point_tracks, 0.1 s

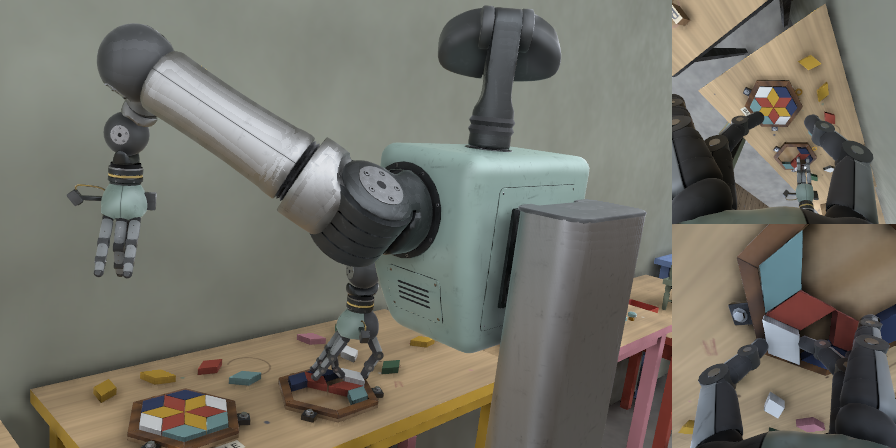R 37 326 1435, -10 97 21, -98 -5 -21, 34, tips 0 -28 144, 23 88 141, 0 24 146, -23 83 144. L -387 69 1181, -9 98 20, -15 -21 97, 47, tips 0 34 145, 23 -103 129, 0 -31 147, -23 -103 129. Base. Camera 646, 10 -97 -20
0: (357.5, 319.3, 1.411)
1: (363.7, 370.4, 1.441)
2: (339.8, 370.4, 1.430)
3: (0.000, -0.028, 0.144)
4: (0.023, 0.088, 0.141)
5: (0.000, 0.024, 0.146)
6: (-0.023, 0.083, 0.144)
10: (124.1, 196.2, 1.157)
11: (125.4, 256.2, 1.213)
12: (119.2, 266.1, 1.148)
13: (0.000, 0.034, 0.145)
14: (0.023, -0.103, 0.129)
15: (0.000, -0.031, 0.147)
16: (-0.023, -0.103, 0.129)
base: (0.000, 0.000, 0.000)

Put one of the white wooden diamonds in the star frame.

0: (356.1, 319.5, 1.409)
1: (359.2, 370.7, 1.438)
2: (341.8, 370.7, 1.429)
3: (0.000, -0.021, 0.143)
4: (0.023, 0.090, 0.140)
5: (0.000, 0.015, 0.143)
6: (-0.023, 0.088, 0.140)
10: (124.1, 196.2, 1.157)
11: (125.3, 256.3, 1.213)
12: (119.1, 266.1, 1.148)
13: (0.000, 0.033, 0.145)
